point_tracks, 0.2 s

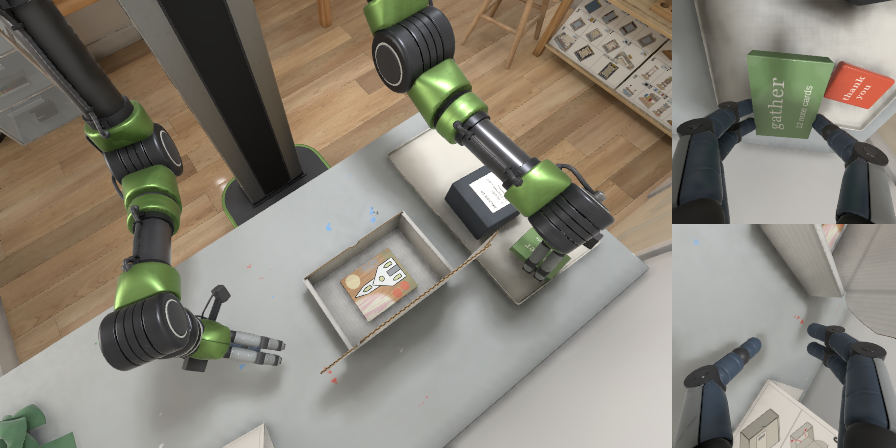R -127 223 596, 68 38 63, 72 -13 -69, 50, tips 0 -34 145, 12 34 147, -12 33 146. L 417 67 659, 20 52 83, 77 -61 20, 59, tips 0 38 145, 12 -38 147, -12 -37 147. Base. Camera 1497, -6 -38 -92
0: (200.2, 337.8, 0.521)
1: (252.2, 346.6, 0.620)
2: (274.9, 351.6, 0.572)
3: (0.000, -0.034, 0.145)
4: (0.012, 0.034, 0.147)
5: (-0.012, 0.033, 0.146)
10: (571.8, 225.2, 0.560)
11: (561.2, 244.6, 0.667)
12: (535.4, 270.0, 0.651)
13: (0.000, 0.038, 0.145)
14: (0.012, -0.038, 0.147)
15: (-0.012, -0.037, 0.147)
base: (0.000, 0.000, 0.000)

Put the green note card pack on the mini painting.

0: (196.0, 337.4, 0.509)
1: (249.7, 346.4, 0.609)
2: (272.7, 351.5, 0.560)
4: (0.012, 0.033, 0.147)
5: (-0.012, 0.034, 0.147)
10: (576.7, 222.4, 0.548)
11: (562.6, 244.9, 0.654)
12: (541.3, 265.9, 0.641)
13: (0.000, 0.021, 0.142)
14: (0.012, -0.023, 0.145)
15: (-0.012, -0.021, 0.144)
